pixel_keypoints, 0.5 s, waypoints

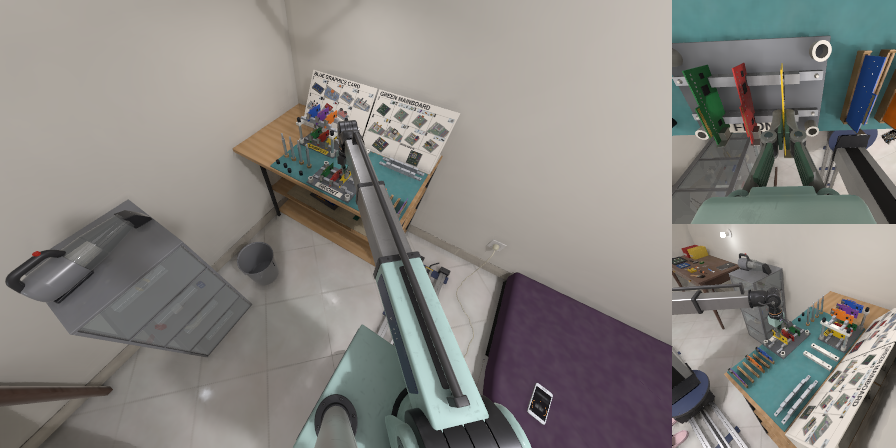R 45 -231 1051, 0 57 82, 83 46 -32, 0. Base. Camera 826, 0 -57 -82

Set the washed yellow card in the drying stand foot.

R509396506508426504509427507
